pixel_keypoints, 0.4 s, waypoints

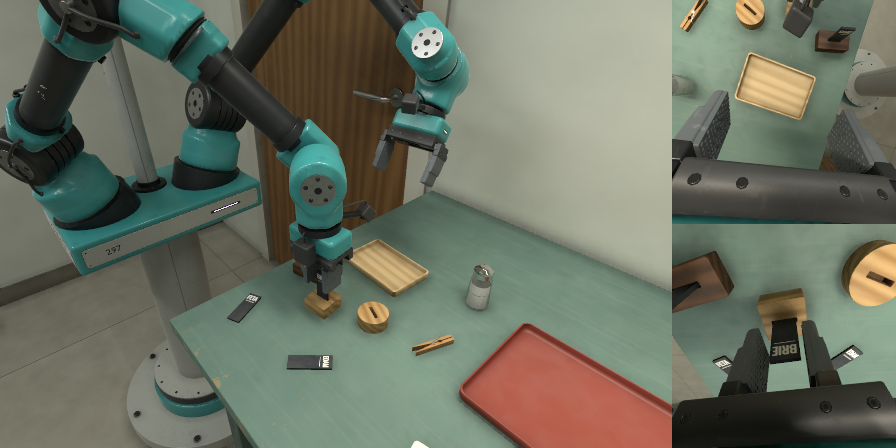R -24 93 689, 2 85 53, 76 34 -56, 34. L 125 -99 734, -36 93 9, -75 -35 56, 94. Camera 1313, 0 -85 -53

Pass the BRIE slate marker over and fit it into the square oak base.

R483485496465558514507592478 L591327500
